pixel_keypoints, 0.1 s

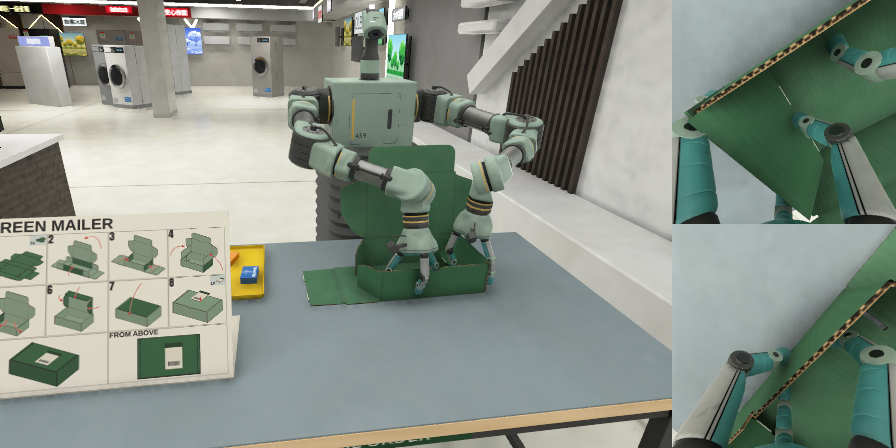R 192 155 996, 6 99 10, -24 -9 97, 60, tips 0 0 142, 42 35 145, -51 29 146. L 322 103 1085, -12 90 41, -98 -4 -21, 99, tips 0 19 150, 66 -41 147, -64 -39 146. Base. Camera 553, 2 -92 -39

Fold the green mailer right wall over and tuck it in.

R578530511588612505572598513t500505496i494496502m493504501 L639498491610562496646562492t500485493i495506502m504504502 B500500500
